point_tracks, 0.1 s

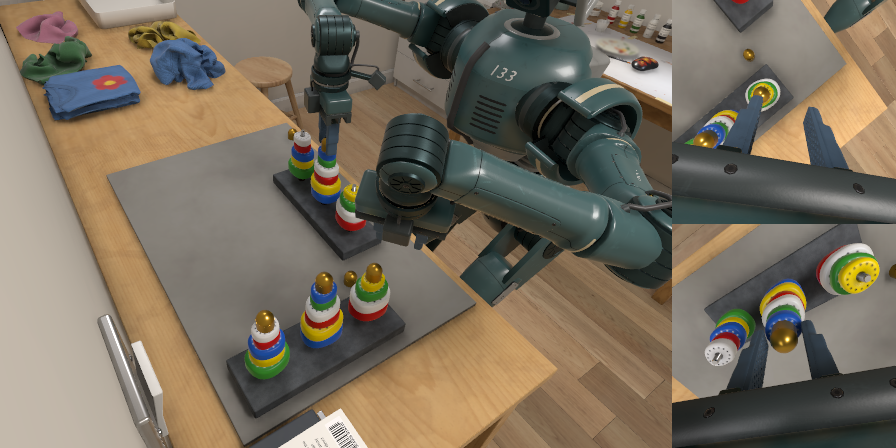R -16 -159 906, -5 72 69, 31 67 -68, 35. L 89 15 637, 7 40 92, 95 25 -18, 43. Base. Camera 700, 6 -72 -69
0: (329.6, 84.4, 0.823)
1: (322.7, 133.9, 0.924)
2: (331.0, 149.3, 0.887)
10: (405.4, 194.5, 0.527)
11: (421.9, 239.9, 0.631)
12: (377.5, 228.3, 0.642)
base: (0.000, 0.000, 0.000)

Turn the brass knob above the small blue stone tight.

0: (329.6, 84.5, 0.823)
1: (318.1, 135.1, 0.920)
2: (335.7, 148.1, 0.891)
